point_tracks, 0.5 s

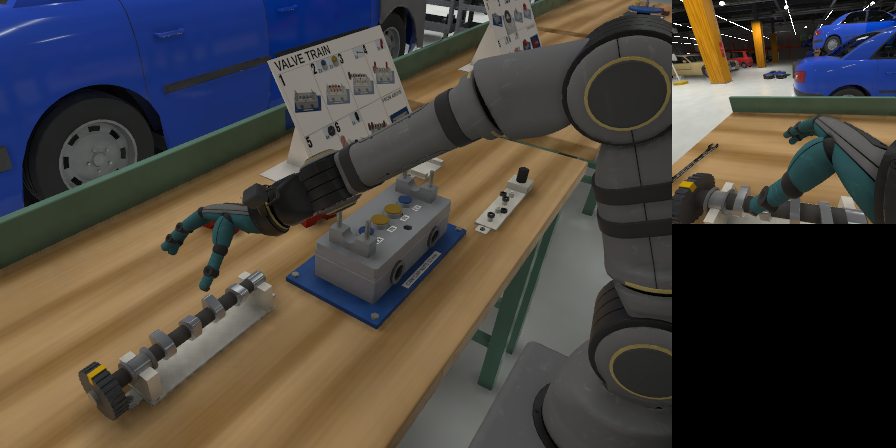R -191 51 636, -58 81 -3, -65 -45 61, 81, tips 12 -9 103, 18 88 104, 3 88 105. Base. Camera 1388, 3 -83 -56
0: (241.3, 186.8, 0.639)
1: (205.7, 282.7, 0.605)
2: (168.8, 243.8, 0.666)
3: (0.012, -0.009, 0.103)
4: (0.018, 0.088, 0.104)
5: (0.003, 0.088, 0.105)
base: (0.000, 0.000, 0.000)

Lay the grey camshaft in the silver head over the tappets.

0: (220.7, 212.1, 0.613)
1: (188.2, 315.5, 0.579)
2: (148.4, 274.1, 0.639)
